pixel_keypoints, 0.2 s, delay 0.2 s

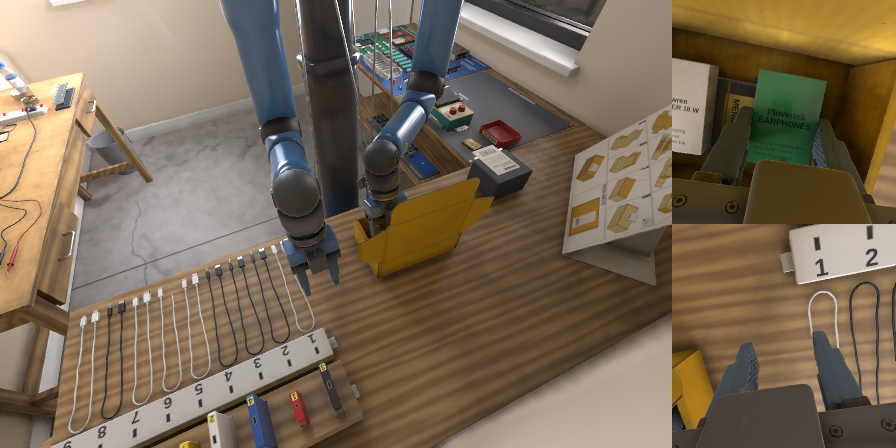R -32 119 627, 14 75 64, -92 34 -19, 51. L 136 37 785, 17 81 56, -93 33 -18, 55. Base. Camera 688, -6 -62 -78

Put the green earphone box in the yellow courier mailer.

R472522501499575501467594501 L548466515536533512565516515 B500500500
